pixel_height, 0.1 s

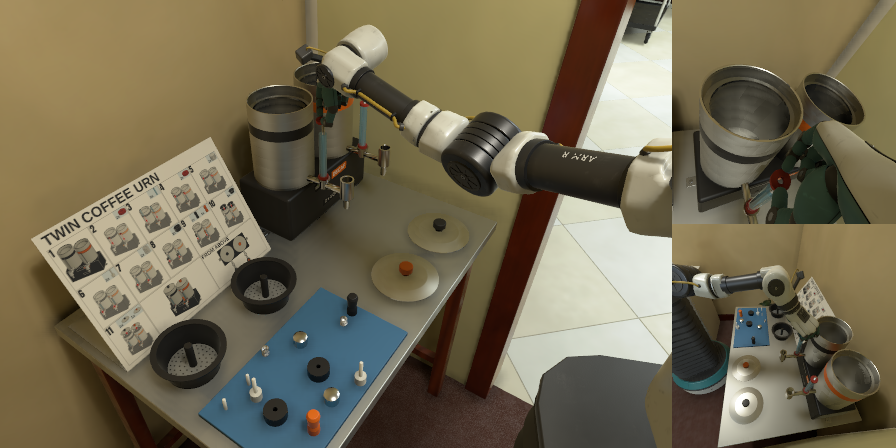R -28 524 980, -20 98 -5, -23 0 97, 11, tips 17 26 107, 18 60 109, 6 44 67, -10 42 59, -21 41 54. Base. Camera 833, 0 64 77, 100 -1 0

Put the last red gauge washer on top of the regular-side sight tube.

R321120309500500500497t500501499i500496498m500500500r500500501l500500500 B500500500
